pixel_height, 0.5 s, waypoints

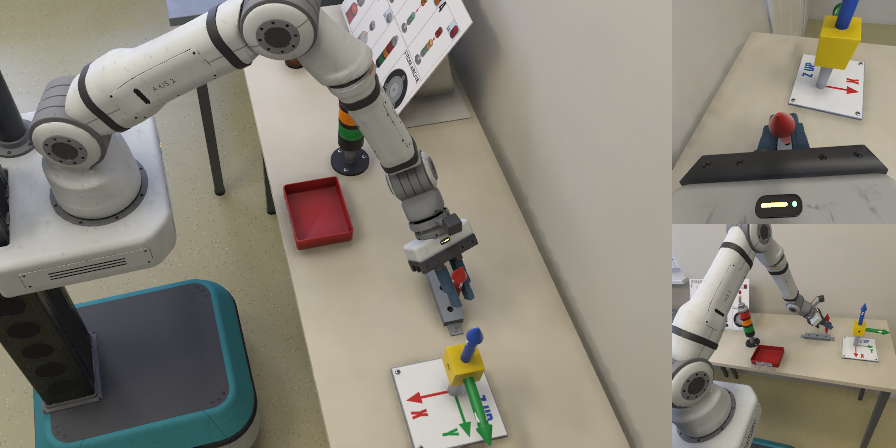R 229 1100 653, 41 69 -60, -84 3 -54, 16. Camera 1184, 1 81 59, 100 -2 0

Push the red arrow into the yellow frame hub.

R462302159550528472484
